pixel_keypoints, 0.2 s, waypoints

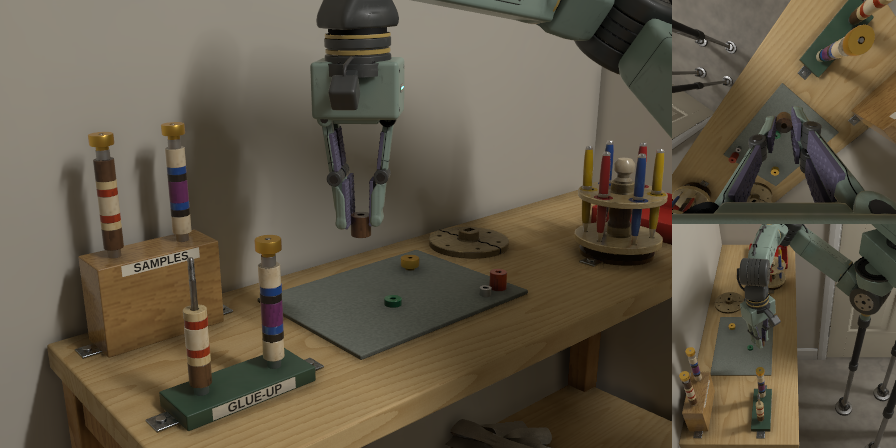R 25 -17 776, 3 95 30, -98 -4 20, 18. Camera 374, -2 -95 -30

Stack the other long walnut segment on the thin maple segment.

R480271452494457456473456452
